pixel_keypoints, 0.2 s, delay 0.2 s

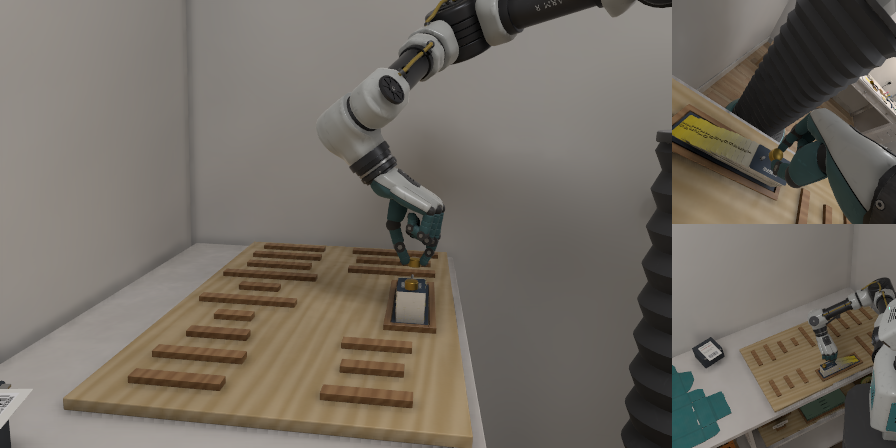R 120 49 936, 0 98 19, 99 3 -15, 6, tips 16 31 124, 16 59 126, 7 45 63, -10 43 56, -22 42 51. Base. Camera 341, 2 -98 -20

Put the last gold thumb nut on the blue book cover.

R584430497574549496588549497t501515496i502485495m500500500r500500500l500500500 B500500500
